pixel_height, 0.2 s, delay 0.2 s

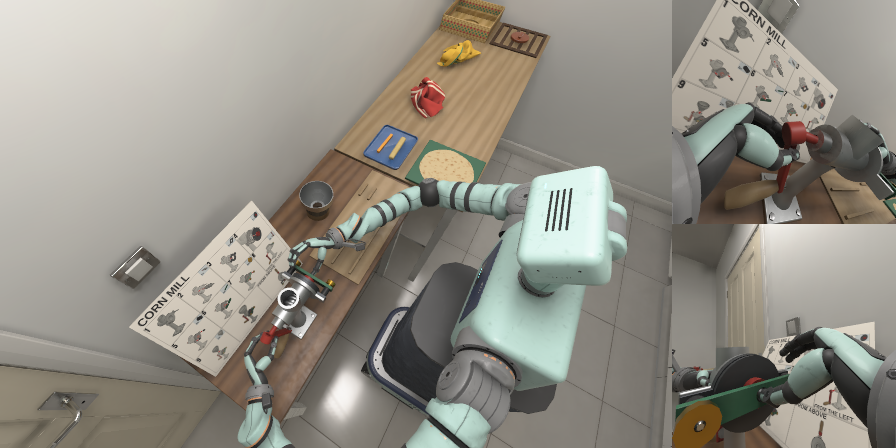R -93 792 326, -45 33 -83, -78 -60 18, 53, tips 13 6 105, 18 72 105, 3 72 105. L -171 837 152, 49 12 86, 87 -8 -48, 12, tips 13 -28 104, 16 -53 105, 3 -53 104. Base. Camera 982, 0 86 51, 100 0 0

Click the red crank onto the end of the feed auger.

R302268190500500500498t500502500i500500500m500500500 L271335147500500500488t505474488i501517493m501509496 B500500500
